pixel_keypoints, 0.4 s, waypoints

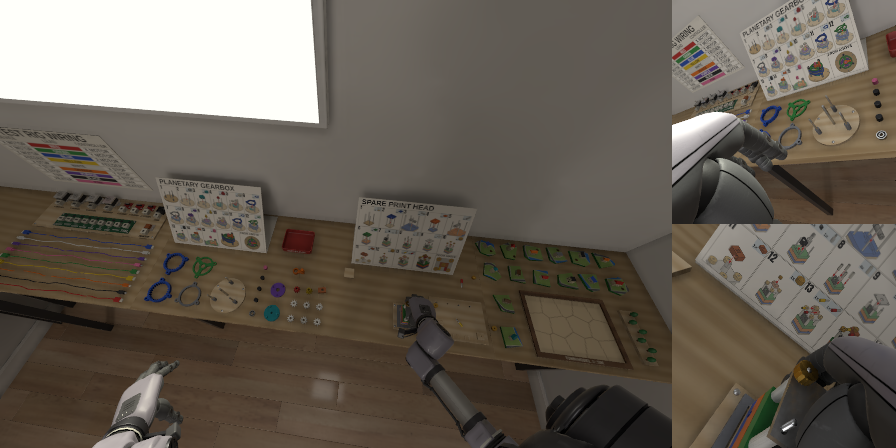R 265 322 865, 1 54 84, 12 -84 53, 52, tips 15 14 124, 24 81 126, 5 81 125, -14 81 121, -34 76 109. L -380 394 567, 0 53 85, 47 75 -47, 96, tips 15 12 123, 26 -105 124, 5 -106 125, -16 -106 122, -40 -102 103. Base. Head -28 58. Camera 961, 0 -53 -85

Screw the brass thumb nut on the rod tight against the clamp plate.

R582621505573645509572621500t503535491i499485498m500487498r500496499l500500500 L303754501
